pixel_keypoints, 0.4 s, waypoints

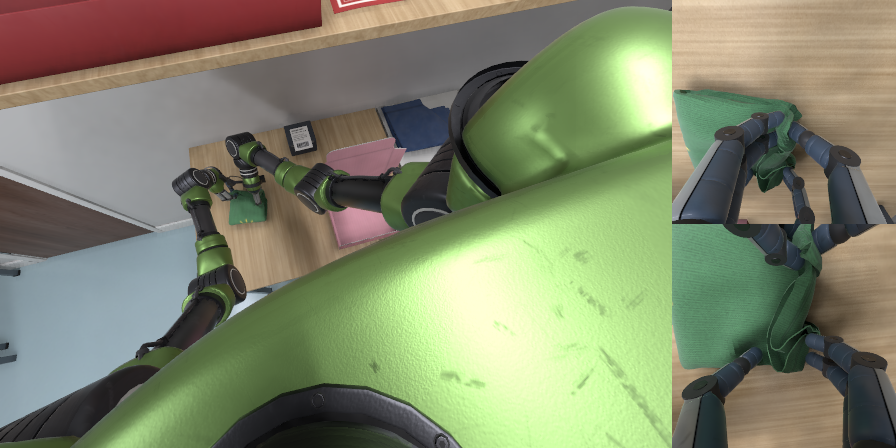R -320 -122 918, -15 29 94, -25 -93 25, 47, tips 0 -32 146, 12 31 146, -12 31 147. L -422 -124 909, 12 28 95, -17 -94 30, 1, tips 0 11 146, 12 -8 148, -12 -6 147. Base. Camera 1670, 0 -31 -95

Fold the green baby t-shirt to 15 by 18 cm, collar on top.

R416432502423461504421444500t500508500i500494500m500492500 L377432501396452499396455502t500473485i500522488m500521489 B500500500
